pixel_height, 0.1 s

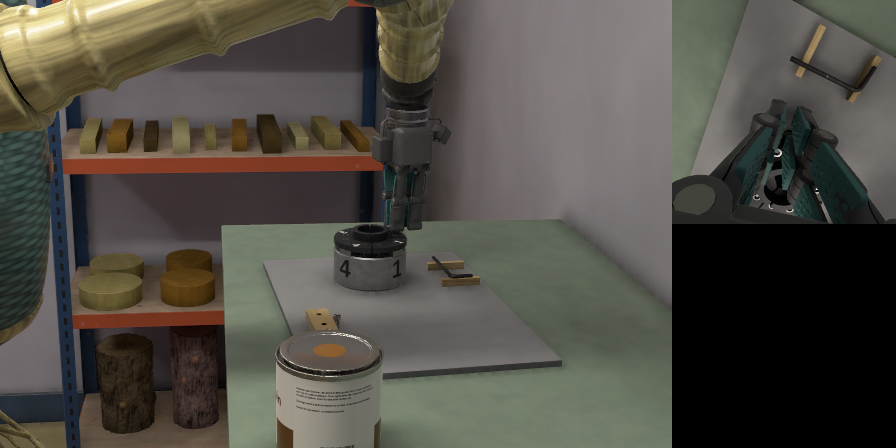R 110 420 1449, 0 100 1, 34 1 -94, 9. Base. Camera 517, 0 29 96, 100 -2 0

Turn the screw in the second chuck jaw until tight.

R403218096500540500497 B500500500
